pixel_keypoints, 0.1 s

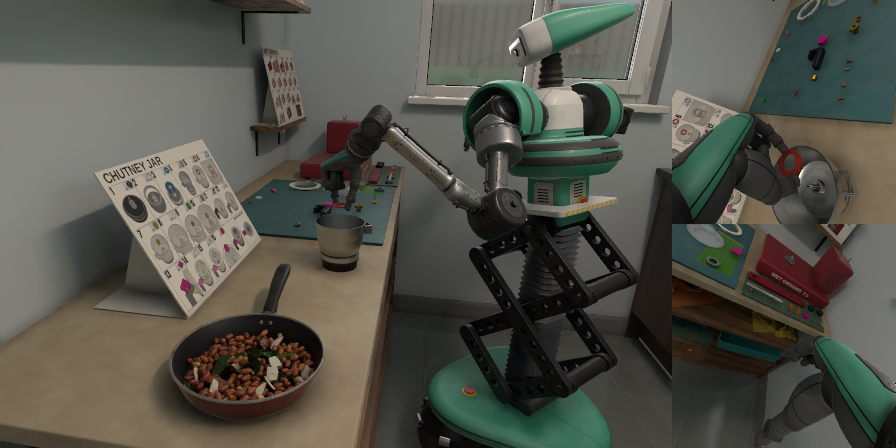R 567 -289 1807, -3 95 31, -86 -18 47, 96, tips 15 -12 123, 21 106 124, 4 106 125, -13 107 122, -28 104 102. L 13 -51 1083, -10 96 27, 58 28 -76, 19, tips 15 -23 124, 15 -70 125, 7 -45 63, -10 -43 56, -22 -42 51. Base. Camera 1244, 3 -95 -32

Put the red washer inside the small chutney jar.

R647341500t500500500i500500500m500500500r500500500l500500500 L511412488509490493502486482t501490498i501510498m500500500r500501500l501500500 B500500500
